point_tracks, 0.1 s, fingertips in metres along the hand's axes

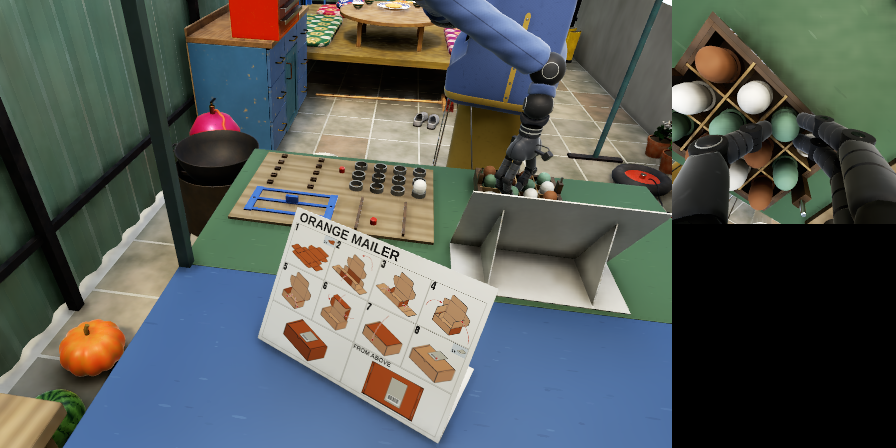R 546 -113 1407, -4 81 58, -87 27 -42, 28, tips 0 -26 176, 15 25 179, -15 23 178. Base. Camera 1604, 3 -81 -59
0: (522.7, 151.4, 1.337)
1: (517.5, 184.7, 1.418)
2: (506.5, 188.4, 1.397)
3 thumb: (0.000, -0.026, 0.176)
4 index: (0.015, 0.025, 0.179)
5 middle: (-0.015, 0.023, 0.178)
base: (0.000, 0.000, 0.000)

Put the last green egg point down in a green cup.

0: (522.8, 151.2, 1.336)
1: (515.9, 185.1, 1.414)
2: (508.2, 187.6, 1.399)
3 thumb: (0.000, -0.023, 0.175)
4 index: (0.015, 0.022, 0.178)
5 middle: (-0.015, 0.021, 0.177)
